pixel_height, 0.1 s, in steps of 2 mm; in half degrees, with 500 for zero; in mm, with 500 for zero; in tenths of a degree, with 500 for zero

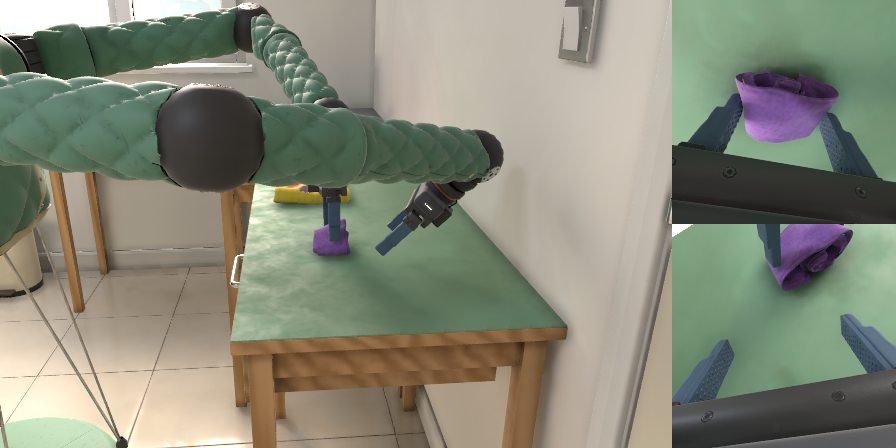R 97 386 971, -65 74 17, 26 0 97, 106. L -9 404 1044, 2 98 -18, 13 -18 -98, 76. Base. Camera 1220, 0 35 94, 100 0 0

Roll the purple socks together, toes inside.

R389234417 L331232406510500501493 B500500500
